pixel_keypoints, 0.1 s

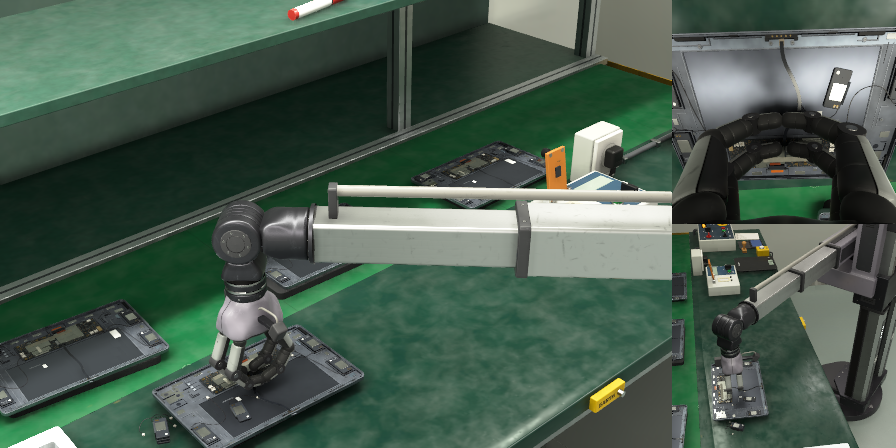R -120 230 1536, 5 89 45, -79 31 -53, 0, tips 18 -8 130, 18 5 130, -18 10 131, -18 -10 131. Camera 978, -2 -87 -49

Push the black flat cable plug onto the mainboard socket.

R412630501425727501414735501t500502499i500498499m500495498r500505498
